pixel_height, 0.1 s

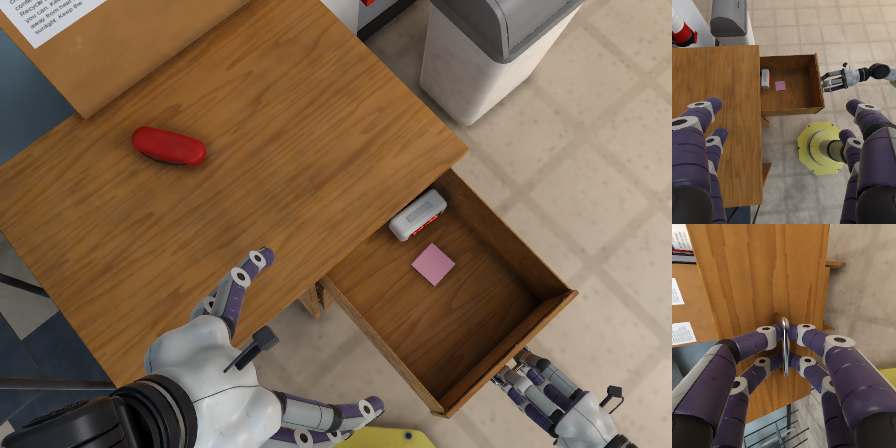R 383 1310 55, -60 42 68, 28 91 -32, 0, tips 30 -4 232, 29 4 232, -29 12 234, -29 -8 232. L -43 771 60, 48 81 34, 60 -1 -80, 202, tips 29 117 235, 29 -117 234, -29 -117 234, -29 117 234. Camera 1396, 0 96 27, 100 0 0

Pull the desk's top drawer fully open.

R514369086500501499500t500498500i500502500m500502500r500498500 L299343625
